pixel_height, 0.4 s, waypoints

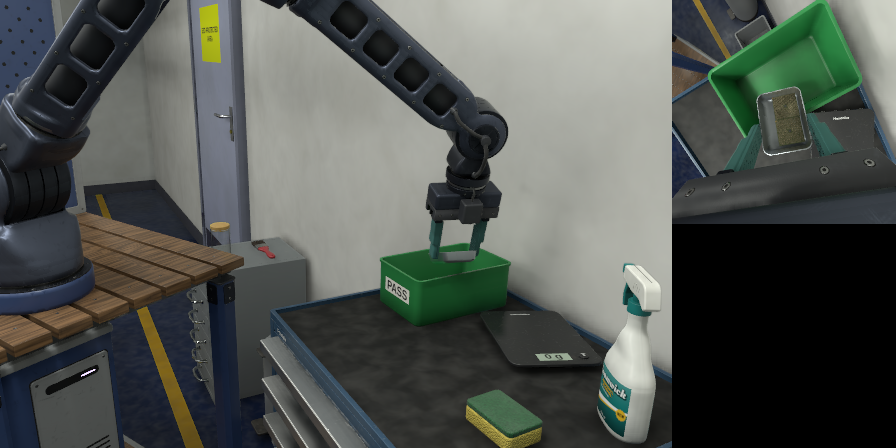R 207 337 965, -4 97 24, 98 0 17, 62. Camera 473, 0 29 96, 100 0 0

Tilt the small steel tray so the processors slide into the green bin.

R457248132498497499490
